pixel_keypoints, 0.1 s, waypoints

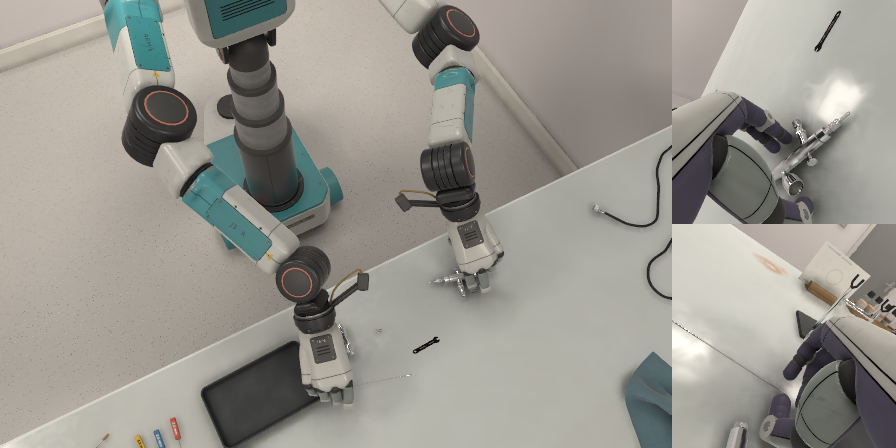R 13 269 1017, 15 61 78, 18 76 -63, 4, tips 17 31 103, 18 63 105, 7 36 87, -8 31 78, -18 32 70. L 239 79 1096, 25 39 89, -27 -85 45, 55, tips 15 -13 122, 23 -83 123, 6 -83 123, -8 -31 78, -18 -32 70. Camera 1928, -1 -46 -89

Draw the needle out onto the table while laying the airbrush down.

R496689496506728497508751494t500498500i499500499m500500499r500500500l500500501 L629525490624532493642592490t500501500i500500500m500500500r500500499l500499500
